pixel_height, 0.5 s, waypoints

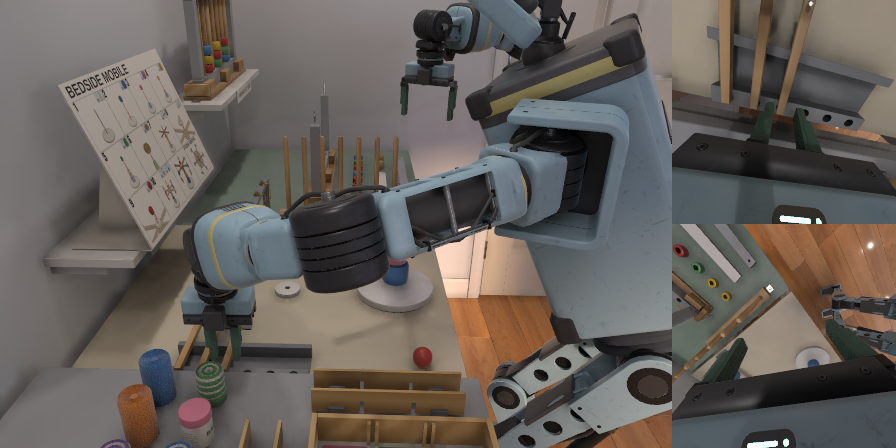R 227 330 1338, 0 100 0, 88 0 -48, 110. L -195 590 727, 0 100 0, 100 0 -3, 28. Base. Camera 653, 0 43 90, 100 1 0

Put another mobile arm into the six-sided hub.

R426112322 L225360040499502499472 B500500500
